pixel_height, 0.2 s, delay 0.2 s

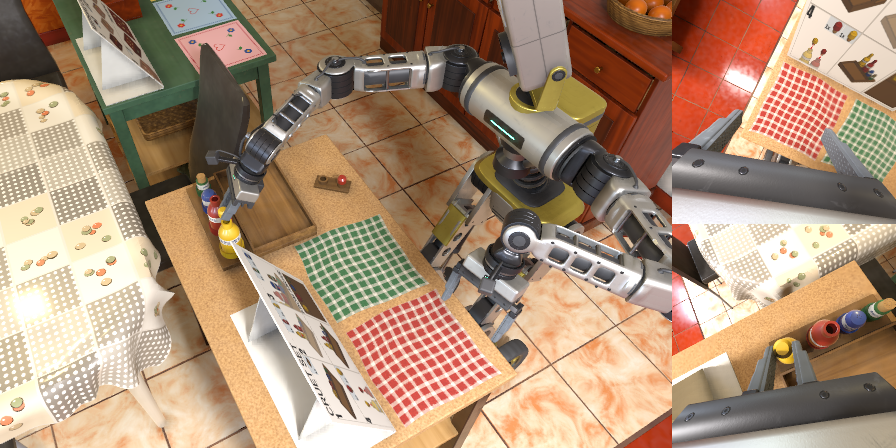R -253 1014 855, -49 86 -12, -24 0 97, 23. L 262 948 543, -25 94 -23, -68 0 73, 110. Base. Camera 1181, 0 78 63, 100 0 0

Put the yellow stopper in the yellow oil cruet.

R226210164500499500490 L471313233 B500500500
